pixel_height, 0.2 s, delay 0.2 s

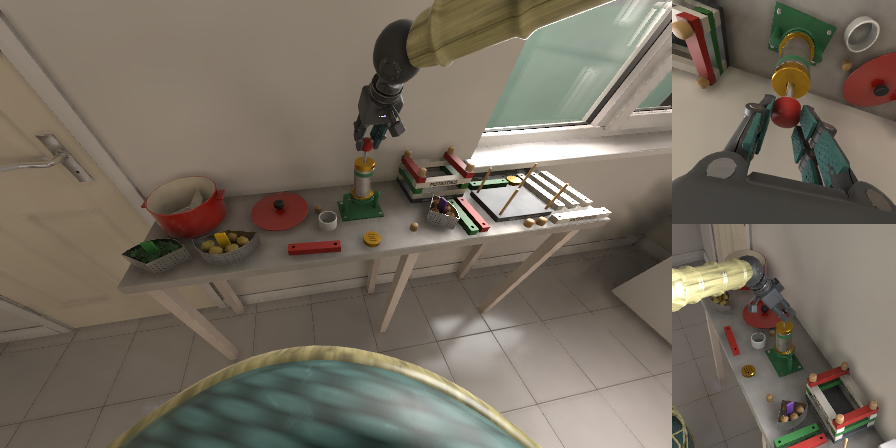R 83 264 584, -10 86 51, -98 0 -20, 34. Camera 519, 0 71 70, 100 0 0

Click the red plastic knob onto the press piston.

R366135260498500500486
